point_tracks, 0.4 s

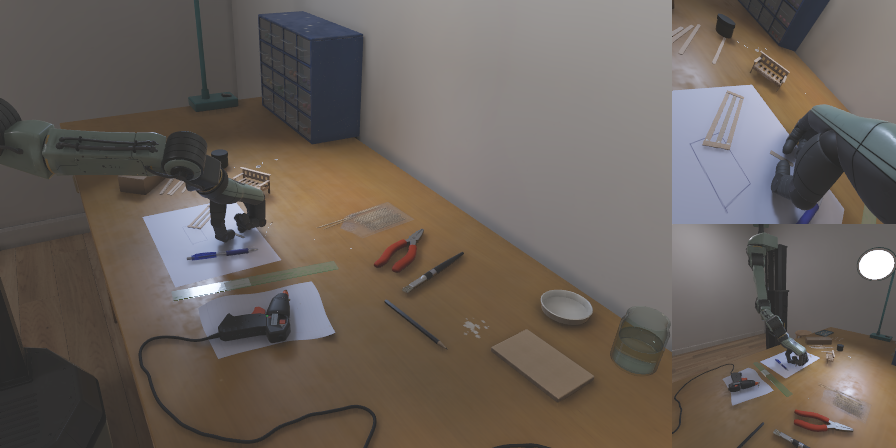R -208 27 1225, -1 87 49, 62 -38 69, 4, tips 22 39 128, 24 73 130, 7 53 89, -13 48 80. Camera 626, 2 -87 -49
0: (232.8, 184.5, 1.166)
1: (232.9, 237.8, 1.217)
2: (241.3, 233.2, 1.233)
3: (0.022, 0.039, 0.128)
4: (0.024, 0.073, 0.130)
5: (0.007, 0.053, 0.089)
6: (-0.013, 0.048, 0.080)

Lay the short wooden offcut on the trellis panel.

0: (232.5, 185.5, 1.167)
1: (233.2, 238.3, 1.219)
2: (240.1, 234.6, 1.233)
3: (0.022, 0.044, 0.128)
4: (0.024, 0.069, 0.131)
5: (0.007, 0.053, 0.090)
